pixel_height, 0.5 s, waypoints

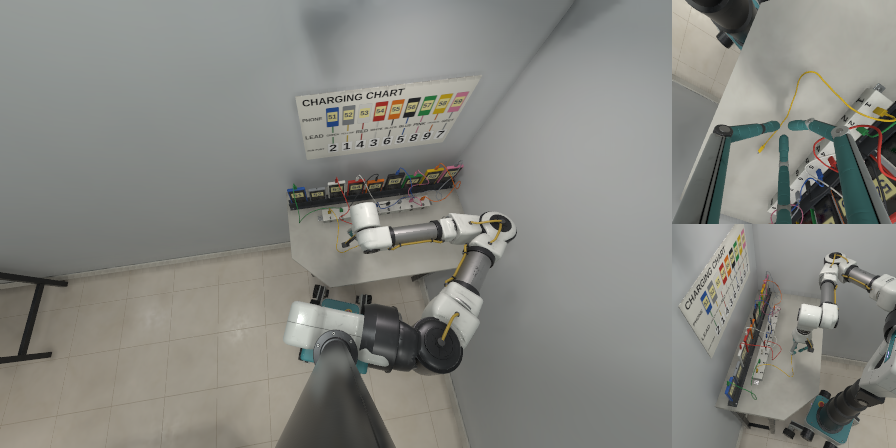R 103 952 297, 8 99 7, -17 -5 98, 15, tips 0 -14 200, 12 7 200, -12 7 200. Base. Camera 1078, 0 93 36, 100 0 0

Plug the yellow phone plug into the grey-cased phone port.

R393237055502569494501t500500500i500500500m500500501 B500500500
